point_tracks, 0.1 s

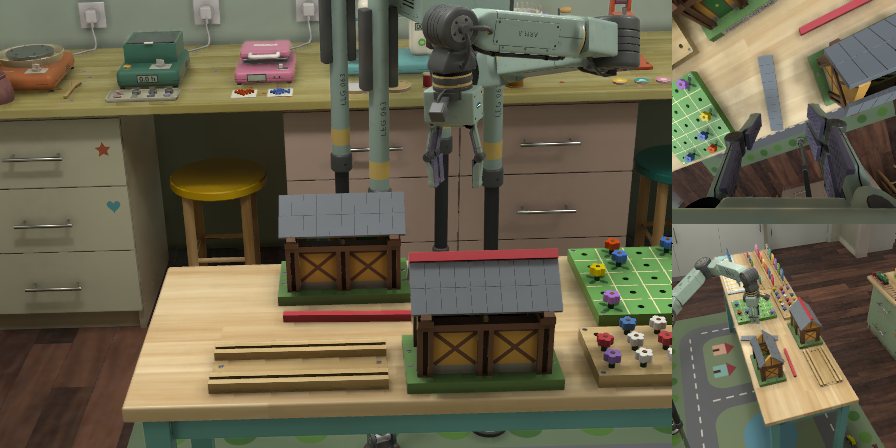R 198 -80 1698, 8 94 34, -90 -8 43, 58. Base. Camera 831, -3 -91 -41
0: (452.4, 103.6, 1.657)
1: (477.9, 176.1, 1.682)
2: (433.2, 173.3, 1.715)
base: (0.000, 0.000, 0.000)

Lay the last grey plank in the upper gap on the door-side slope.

0: (467.3, 113.0, 1.650)
1: (490.0, 184.7, 1.685)
2: (443.6, 180.9, 1.710)
